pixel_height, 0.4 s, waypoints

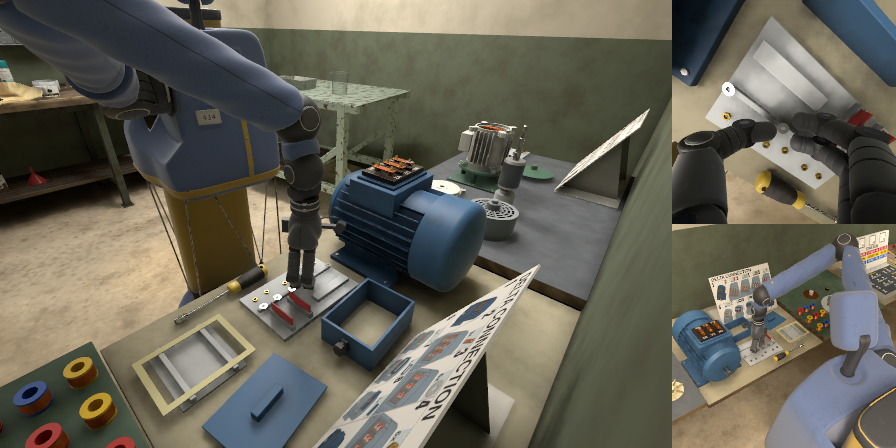R -59 499 604, -1 100 0, -11 0 -99, 16, tips 0 -20 159, 15 18 160, -15 19 160. Camera 534, 1 51 86, 100 -2 0

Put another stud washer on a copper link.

R305281019500498500500t500500500i500500500m500500500
